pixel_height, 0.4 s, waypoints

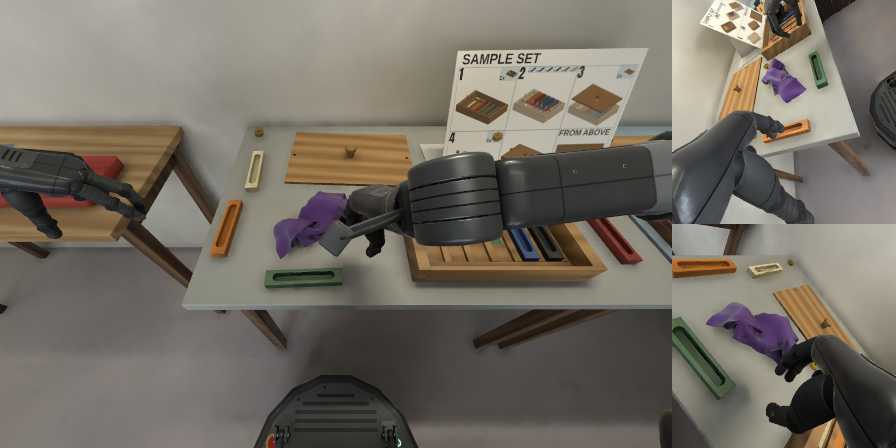R 49 356 234, 0 100 -1, -37 1 93, 35, tips 15 22 125, 24 72 126, 6 71 126, -10 40 66, -21 39 60. L -377 311 237, 0 100 0, -94 0 -35, 96, tips 15 12 123, 23 -106 124, 6 -106 125, -10 -40 66, -21 -38 60. Base. Head 0 43. Camera 466, 0 80 60, 100 0 0

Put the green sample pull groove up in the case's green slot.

R308253099500534500501t500500500i500500500m500500500r500500500l500500500 L096221154t500500500i499500500m500500500r500500500l500500500 B500500500 E499500
